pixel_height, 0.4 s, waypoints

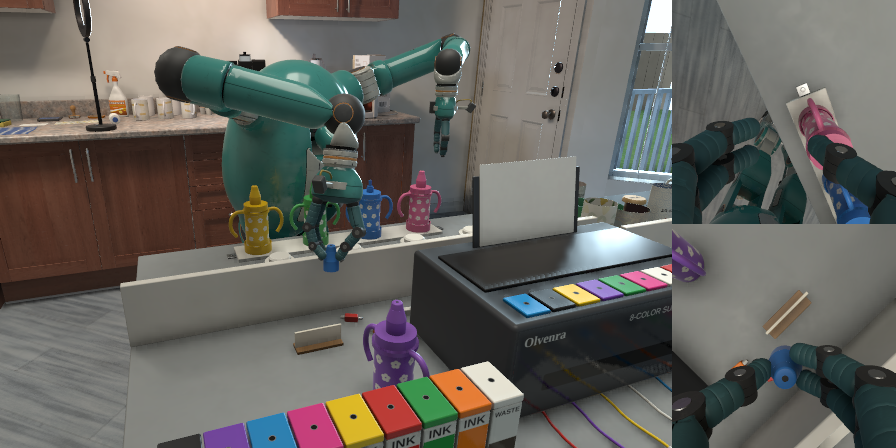R -7 328 753, -9 97 -24, -93 1 37, 14, tips 0 -17 145, 12 12 146, -12 16 147. L 303 262 1330, 1 100 0, -10 0 -100, 35, tips 0 26 145, 12 -26 147, -12 -26 147. Base. Camera 491, 0 35 94, 100 0 0

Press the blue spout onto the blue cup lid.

R342223177501530500486t500516493i500488495m500486495 L441148229t500500500i500500500m500500500 B500500500
